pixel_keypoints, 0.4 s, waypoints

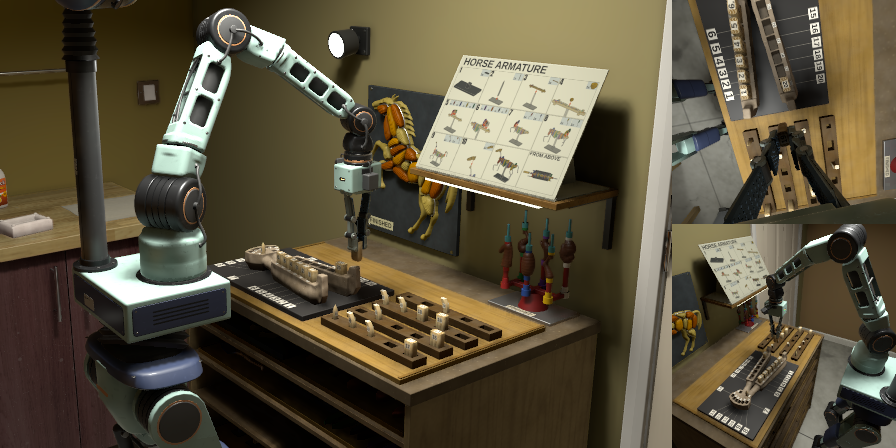R 49 39 2025, 0 96 27, 73 -19 66, 16. Base. Camera 767, 1 -96 -27

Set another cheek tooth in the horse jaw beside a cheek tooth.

R499442540496516542502513537 B500500500
